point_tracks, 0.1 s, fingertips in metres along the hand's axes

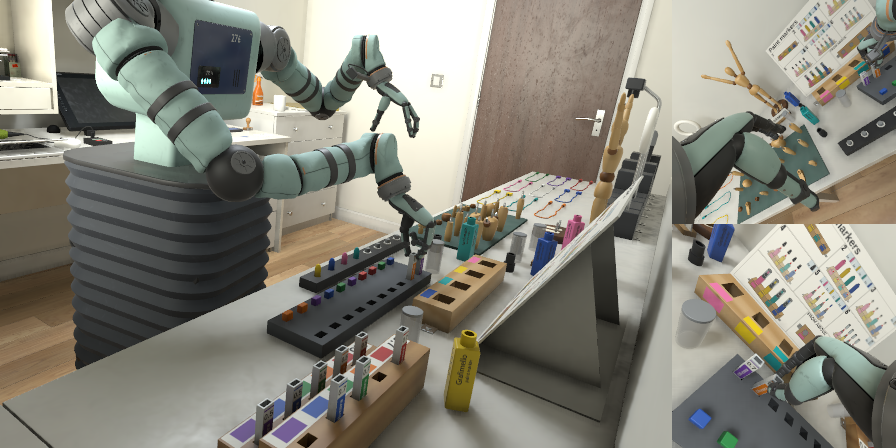R 149 55 964, -10 95 29, 83 24 -51, 3, tips 13 28 104, 14 50 106, 5 36 62. L 138 -228 1227, -10 95 29, -91 -21 36, 81, tips 13 10 103, 18 -89 104, 3 -90 105. Base. Camera 396, 10 -95 -29
0: (422.3, 191.0, 0.929)
1: (407.7, 250.2, 0.970)
2: (418.5, 253.4, 0.958)
3 thumb: (0.013, 0.028, 0.104)
4 index: (0.014, 0.050, 0.106)
5 middle: (0.005, 0.036, 0.062)
10: (398.3, 78.5, 1.192)
11: (372.2, 126.7, 1.245)
12: (411.5, 132.4, 1.209)
13 thumb: (0.013, 0.010, 0.103)
14 index: (0.018, -0.089, 0.104)
15 middle: (0.003, -0.090, 0.105)
base: (0.000, 0.000, 0.000)

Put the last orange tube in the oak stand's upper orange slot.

0: (421.7, 193.3, 0.931)
1: (407.8, 252.6, 0.971)
2: (417.5, 255.5, 0.960)
3 thumb: (0.012, 0.032, 0.104)
4 index: (0.014, 0.044, 0.106)
